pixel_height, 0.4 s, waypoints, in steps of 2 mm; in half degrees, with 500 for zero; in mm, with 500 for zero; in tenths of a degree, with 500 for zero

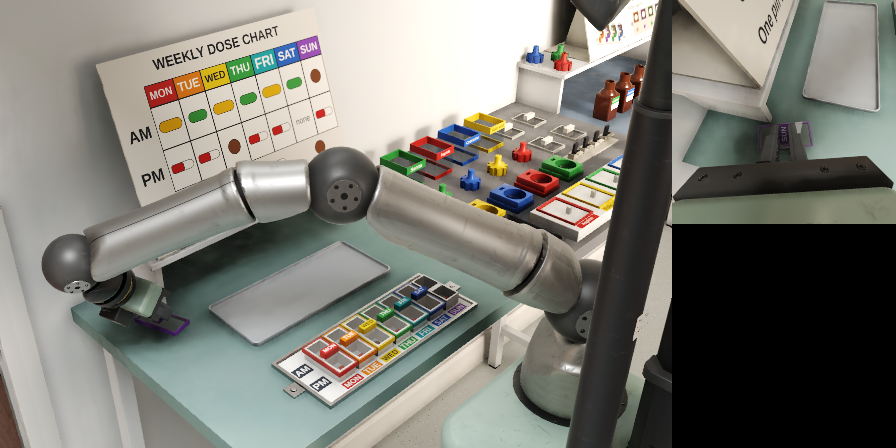R -278 728 974, 30 77 57, 88 0 -47, 11. Base. Camera 1616, 0 51 86, 100 1 0

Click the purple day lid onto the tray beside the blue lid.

R250309456500511500496
